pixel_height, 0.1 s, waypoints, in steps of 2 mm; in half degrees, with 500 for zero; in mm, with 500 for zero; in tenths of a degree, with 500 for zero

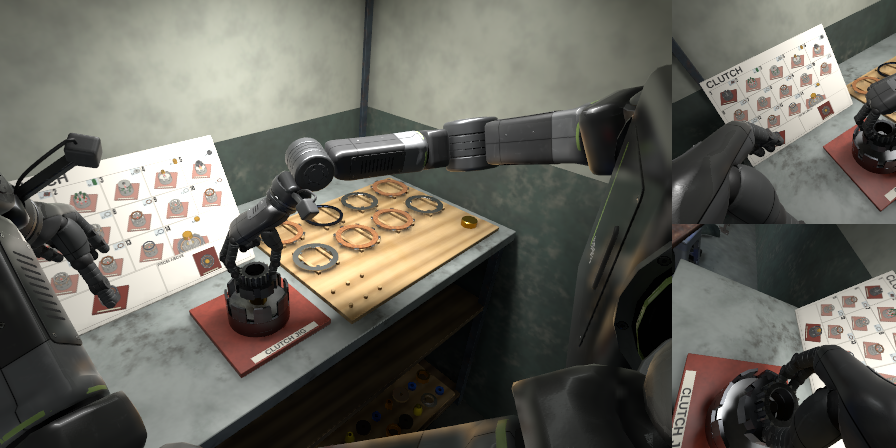R -138 475 608, 0 100 1, -98 0 -21, 43, tips 15 18 124, 25 76 125, 6 76 125, -10 43 56, -22 42 51. L -290 335 423, 29 94 18, 52 0 -86, 96, tips 15 12 123, 21 -106 124, 4 -106 125, -13 -107 122, -28 -104 102. Base. Camera 1349, 1 52 85, 100 -2 0

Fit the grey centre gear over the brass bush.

R256281423500500500486t503534490i496480495m501482494r500500500l500500500 L102270507500500500500 B500500500
